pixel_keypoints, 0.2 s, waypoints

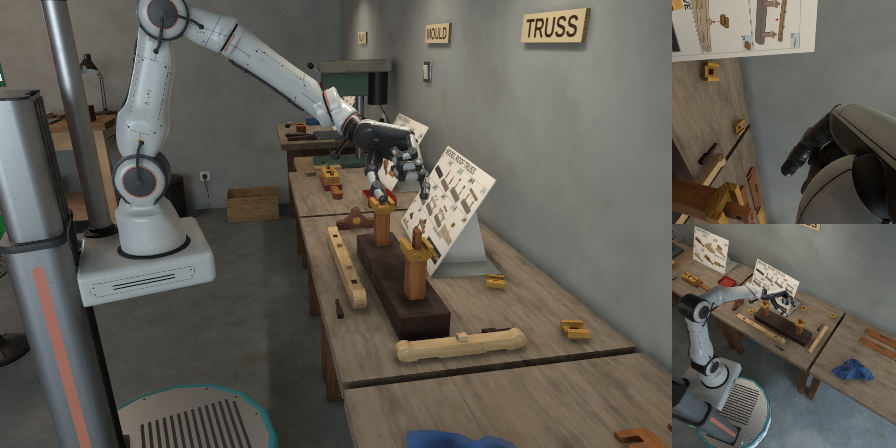R 150 -67 1057, 14 83 -53, 99 -8 14, 47, tips 21 19 176, 21 113 178, 9 62 105, -14 57 94, -30 56 85. Base. Camera 592, -2 -93 -36

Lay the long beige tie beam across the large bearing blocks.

R546369521540429524571426525t500500500i500500500m500500500r500500500l500500500 B500500500
